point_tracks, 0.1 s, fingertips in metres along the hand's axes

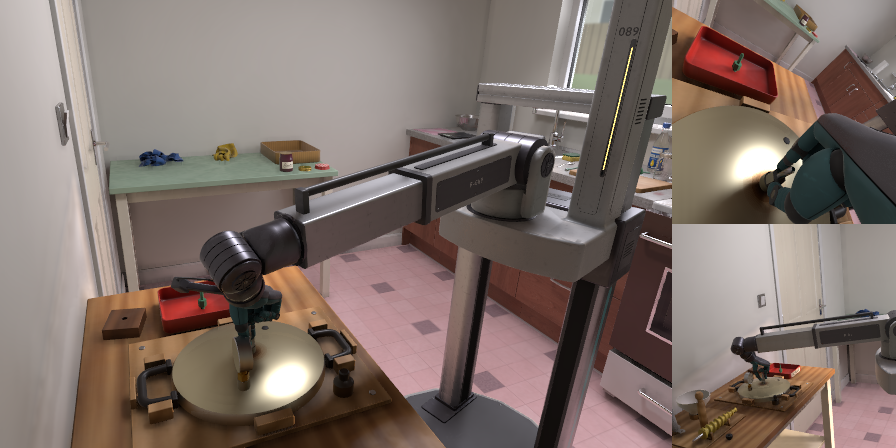R -154 202 826, -3 94 35, 13 -34 93, 0, tips 15 35 121, 16 64 122, 7 33 70, -7 29 65, -17 31 56. Base. Camera 1413, 3 -94 -35
0: (246.0, 275.6, 0.784)
1: (247.0, 338.9, 0.816)
2: (250.4, 332.6, 0.835)
3 thumb: (0.015, 0.035, 0.121)
4 index: (0.016, 0.064, 0.122)
5 middle: (0.007, 0.033, 0.070)
6 ring: (-0.007, 0.029, 0.065)
7 little: (-0.017, 0.031, 0.056)
base: (0.000, 0.000, 0.000)

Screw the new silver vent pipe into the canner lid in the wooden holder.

0: (246.2, 275.0, 0.783)
1: (247.5, 338.5, 0.816)
2: (250.0, 332.0, 0.835)
3 thumb: (0.016, 0.035, 0.121)
4 index: (0.016, 0.065, 0.122)
5 middle: (0.007, 0.033, 0.069)
6 ring: (-0.009, 0.029, 0.065)
7 little: (-0.016, 0.031, 0.057)
